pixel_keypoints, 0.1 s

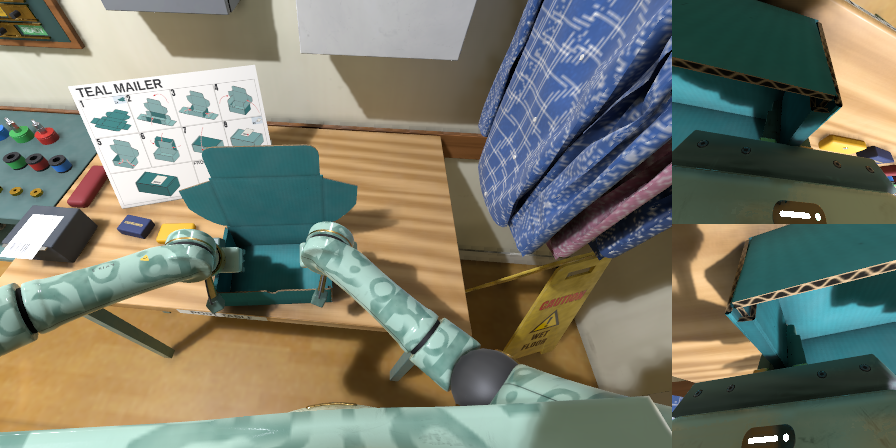R -15 79 713, -1 18 98, -100 3 -2, 10. L -245 92 711, -2 19 98, -100 3 -3, 10. Base. Camera 1456, 0 -58 -82

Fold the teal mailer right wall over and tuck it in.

R492548517498553514488554514 L376555512390560510400560510 B500500500
